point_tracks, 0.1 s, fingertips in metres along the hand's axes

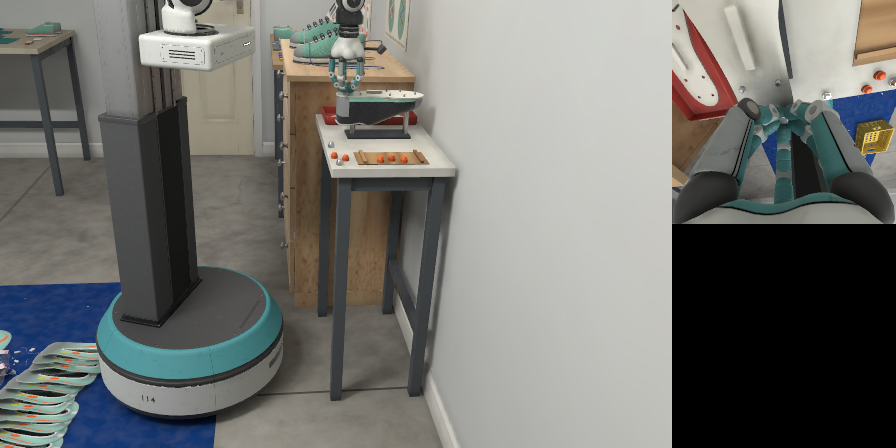R 32 -408 1793, -3 90 43, -85 20 -49, 11, tips 0 -14 145, 12 -4 145, 8 11 144, -8 10 145, -13 -5 145. Camera 1379, 3 -90 -43
0: (347.3, 45.8, 1.741)
1: (349.9, 86.6, 1.800)
2: (341.3, 87.5, 1.785)
3 thumb: (0.000, -0.014, 0.145)
4 index: (0.012, -0.004, 0.145)
5 middle: (0.008, 0.011, 0.144)
6 ring: (-0.008, 0.010, 0.145)
7 little: (-0.013, -0.005, 0.145)

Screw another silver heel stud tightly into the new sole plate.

0: (347.5, 45.1, 1.740)
1: (348.9, 85.5, 1.803)
2: (342.7, 87.1, 1.780)
4 index: (0.013, -0.004, 0.145)
5 middle: (0.008, 0.010, 0.145)
6 ring: (-0.008, 0.011, 0.145)
7 little: (-0.014, -0.004, 0.145)
